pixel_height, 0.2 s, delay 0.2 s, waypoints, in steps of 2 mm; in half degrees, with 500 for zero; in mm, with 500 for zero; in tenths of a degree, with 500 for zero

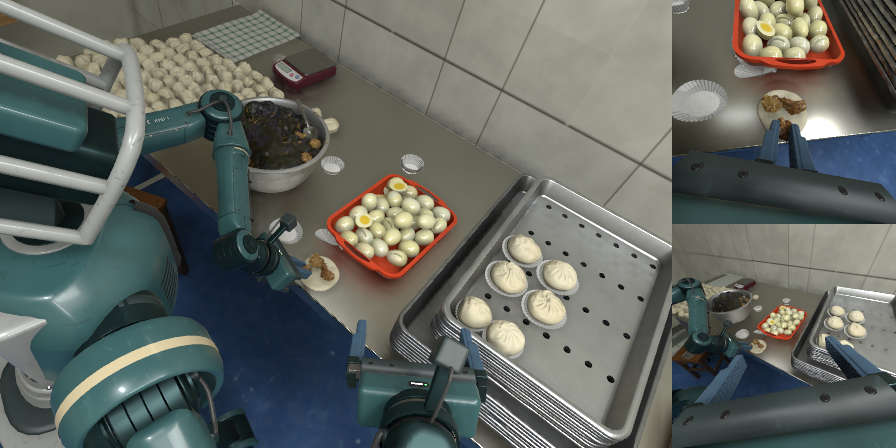R 150 467 232, 18 45 88, 98 -17 -12, 110. L 26 778 525, 59 73 35, 51 0 -86, 14. Base. Camera 1651, 10 76 64, 99 -12 0

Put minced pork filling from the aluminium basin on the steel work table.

R412336592 L307269430500500500501 B500500500
